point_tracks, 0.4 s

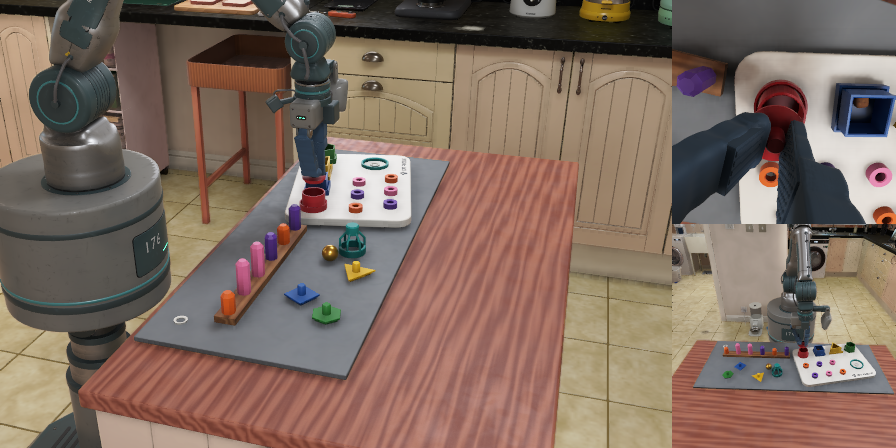R -38 -102 1489, 2 88 48, 33 -46 83, 12. Base. Camera 669, 0 -90 -44
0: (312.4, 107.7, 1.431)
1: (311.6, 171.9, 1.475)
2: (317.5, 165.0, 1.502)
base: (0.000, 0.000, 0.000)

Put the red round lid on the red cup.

0: (312.0, 113.2, 1.442)
1: (311.4, 176.3, 1.488)
2: (316.7, 170.1, 1.512)
